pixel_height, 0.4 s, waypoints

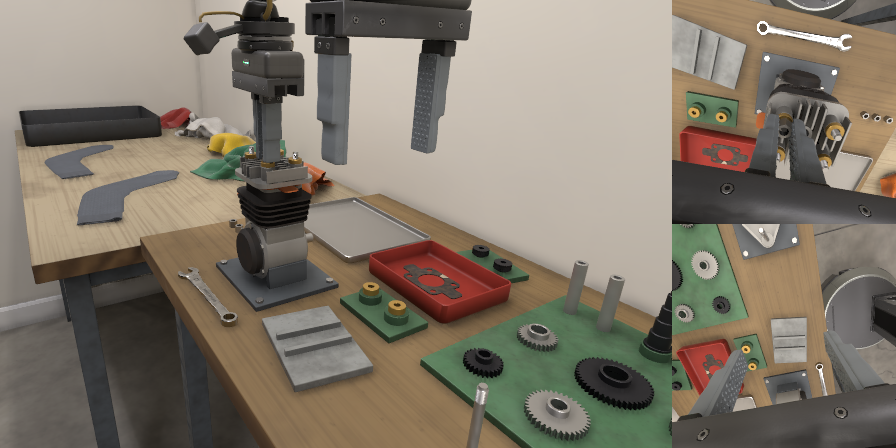R 38 73 358, 0 100 0, -84 0 -54, 76. L -82 139 595, 0 100 0, -52 0 85, 12. Base. Camera 339, 1 37 93, 100 -3 0

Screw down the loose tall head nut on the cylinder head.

R381139266500500500500 L266150200500499500515 B500500500
